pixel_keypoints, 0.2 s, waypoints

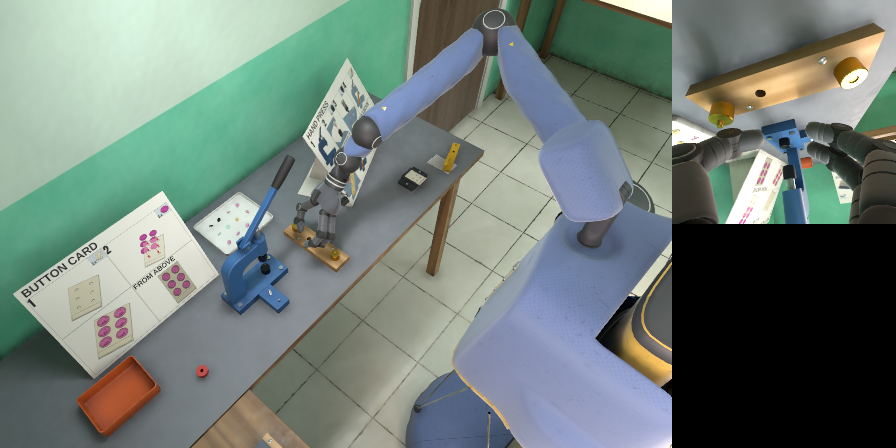R -92 39 1467, -47 83 31, 50 54 -68, 50, tips 0 -35 159, 15 34 160, -15 41 168. Camera 1238, -3 -63 -78

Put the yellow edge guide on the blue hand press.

R500450504478494504488511509t500500500i500499501m500494493
